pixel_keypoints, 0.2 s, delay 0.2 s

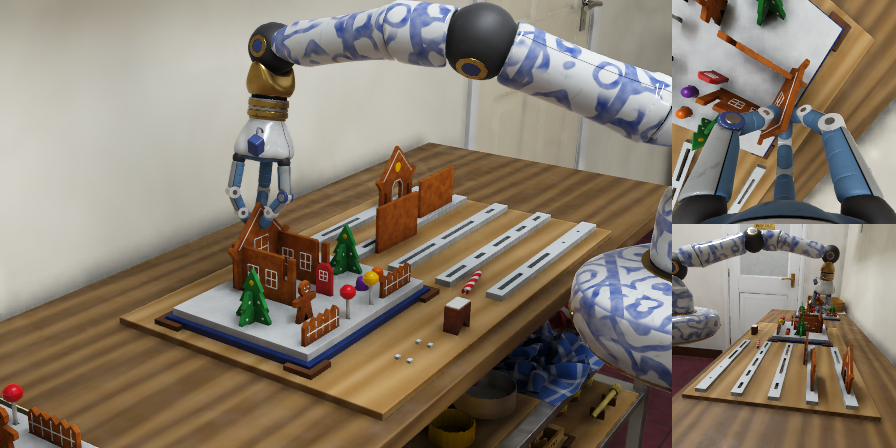R -116 -7 1434, -11 98 14, -82 -17 54, 3, tips 0 -12 145, 7 5 144, -6 5 143. Camera 1397, 1 -94 -34

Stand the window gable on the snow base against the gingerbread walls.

R429376500426498501416494500t500516491i483489487m515490489
